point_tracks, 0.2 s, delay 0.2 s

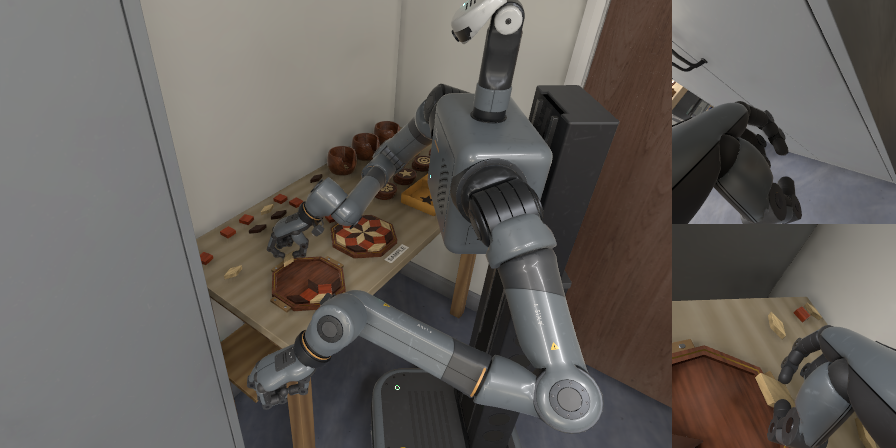R -126 85 1261, 0 80 59, -98 -11 16, 9, tips 17 28 108, 25 61 110, 6 45 63, -14 43 57. L -100 312 864, 1 81 58, 99 -10 13, 13, tips 17 -26 108, 26 -67 109, 6 -44 74, -13 -40 67. Base. Camera 868, -1 -80 -59
0: (284.6, 218.5, 1.190)
1: (292.8, 255.7, 1.259)
2: (282.4, 254.4, 1.263)
3: (0.017, 0.028, 0.108)
4: (0.025, 0.061, 0.110)
5: (0.006, 0.045, 0.063)
6: (-0.014, 0.043, 0.057)
10: (274.8, 351.1, 0.794)
11: (289.0, 392.7, 0.866)
12: (270.9, 395.4, 0.862)
13: (0.017, -0.026, 0.108)
14: (0.026, -0.067, 0.109)
15: (0.006, -0.044, 0.074)
16: (-0.013, -0.040, 0.067)
base: (0.000, 0.000, 0.000)

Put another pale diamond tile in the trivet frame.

0: (296.3, 238.5, 1.144)
1: (302.9, 275.6, 1.214)
2: (295.2, 275.1, 1.216)
3: (0.018, 0.035, 0.105)
4: (0.024, 0.053, 0.106)
5: (0.006, 0.045, 0.064)
6: (-0.013, 0.042, 0.057)
10: (274.6, 351.1, 0.794)
11: (288.9, 392.8, 0.866)
12: (270.8, 395.4, 0.862)
14: (0.025, -0.067, 0.109)
15: (0.006, -0.044, 0.075)
